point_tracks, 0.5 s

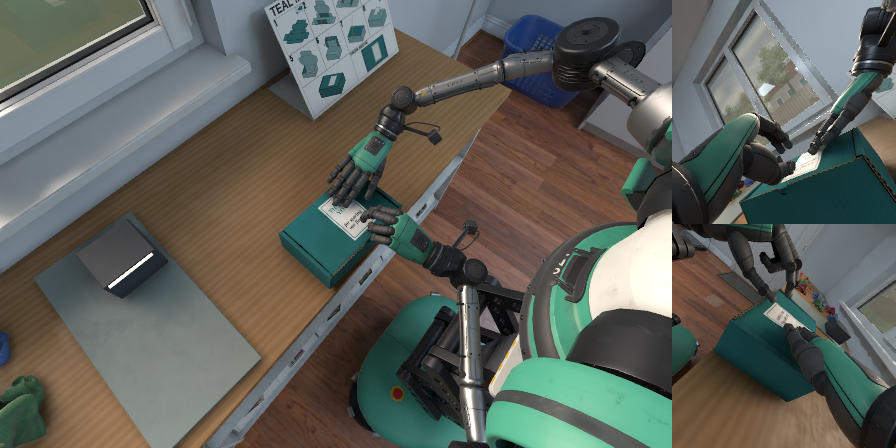R 68 -92 865, -17 58 79, -61 57 -55, 30, tips 55 104 74, 27 143 98, 5 155 101, -18 145 98, -40 123 85. L 74 -5 741, -75 -16 64, 44 60 67, 16, tips 15 -32 125, 24 -62 125, 6 -63 125, -10 -40 66, -22 -39 59. Base. Camera 1545, 3 -46 -89
0: (375.0, 150.1, 0.770)
1: (367.8, 181.2, 0.879)
2: (356.6, 191.4, 0.852)
3: (0.055, 0.104, 0.074)
4: (0.027, 0.143, 0.098)
5: (0.005, 0.155, 0.101)
6: (-0.018, 0.145, 0.098)
7: (-0.040, 0.123, 0.085)
10: (420.8, 230.3, 0.665)
11: (372.7, 225.4, 0.753)
12: (366.5, 215.3, 0.729)
13: (0.015, -0.032, 0.125)
14: (0.024, -0.062, 0.125)
15: (0.006, -0.063, 0.125)
16: (-0.010, -0.040, 0.066)
17: (-0.022, -0.039, 0.059)
base: (0.000, 0.000, 0.000)

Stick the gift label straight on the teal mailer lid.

0: (373.5, 145.8, 0.748)
1: (367.9, 177.7, 0.856)
2: (359.7, 185.6, 0.839)
4: (0.027, 0.132, 0.108)
5: (0.001, 0.134, 0.119)
6: (-0.014, 0.137, 0.105)
10: (425.4, 246.4, 0.620)
11: (373.6, 239.4, 0.708)
12: (367.0, 229.0, 0.684)
13: (0.015, -0.031, 0.125)
16: (-0.010, -0.040, 0.065)
17: (-0.022, -0.039, 0.060)
